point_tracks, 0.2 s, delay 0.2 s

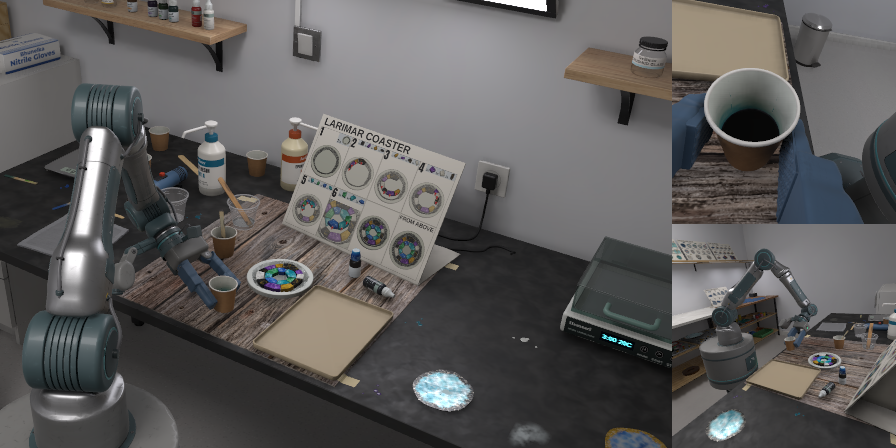R -256 159 1696, 60 77 -23, -69 36 -63, 52. Base. Camera 1034, 5 -87 -49
0: (179.7, 254.7, 1.723)
1: (225.4, 292.3, 1.718)
2: (198.1, 306.7, 1.673)
base: (0.000, 0.000, 0.000)

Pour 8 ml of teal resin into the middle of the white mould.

0: (182.7, 249.8, 1.726)
1: (227.5, 288.2, 1.725)
2: (200.8, 302.3, 1.680)
